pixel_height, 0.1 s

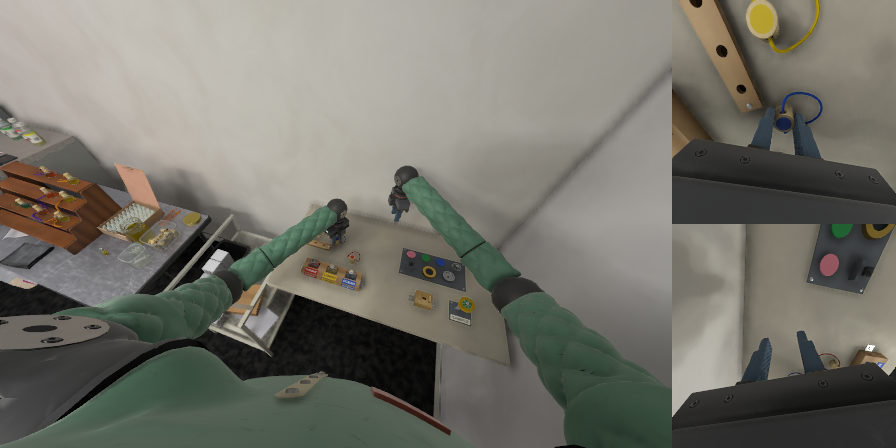R 264 734 681, 0 100 0, 9 0 -100, 36. L 3 871 651, 1 100 0, 77 0 64, 25. Base. Camera 905, 0 76 65, 100 0 0

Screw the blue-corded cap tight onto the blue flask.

R394214171 L336237041500500500475 B500500500
